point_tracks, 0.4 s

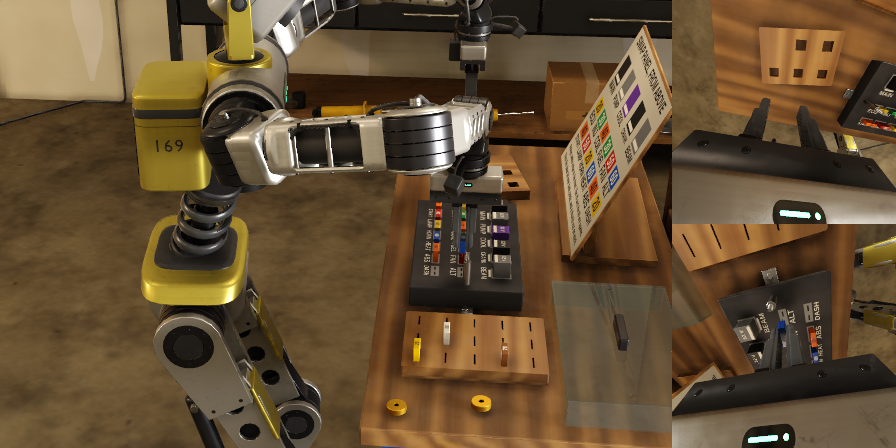R 203 24 1738, 0 89 46, -99 -5 10, 8. L 260 -245 2107, 1 89 46, -11 46 -88, 39. Base. Camera 913, 0 -89 -46
0: (465.9, 169.4, 1.683)
1: (470.8, 238.3, 1.737)
2: (453.4, 237.5, 1.740)
10: (472.7, 36.5, 2.051)
11: (469.4, 101.9, 2.081)
12: (469.5, 91.2, 2.132)
base: (0.000, 0.000, 0.000)

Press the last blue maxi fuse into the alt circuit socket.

0: (464.9, 183.6, 1.694)
1: (467.6, 251.4, 1.748)
2: (455.1, 250.9, 1.750)
10: (472.7, 36.5, 2.051)
11: (469.4, 101.8, 2.081)
12: (469.4, 91.1, 2.132)
